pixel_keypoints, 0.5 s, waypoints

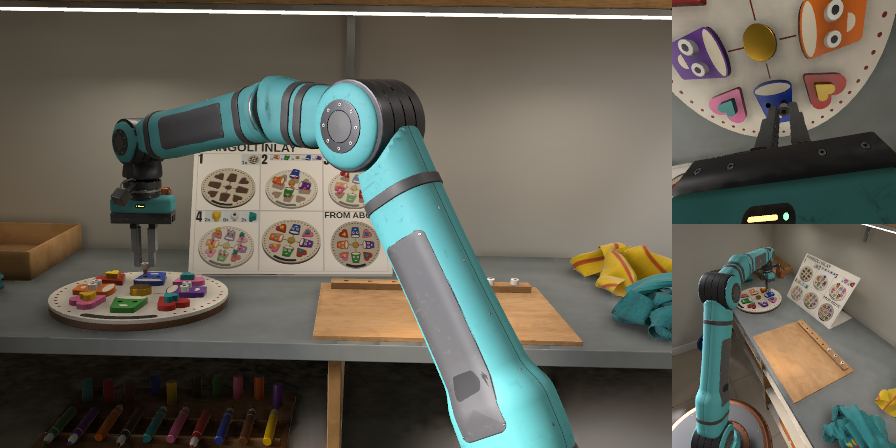R -360 67 1423, -1 98 19, -100 -1 -2, 15. Camera 404, 2 -98 -19

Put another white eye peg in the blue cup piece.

R307468502317562499303561504
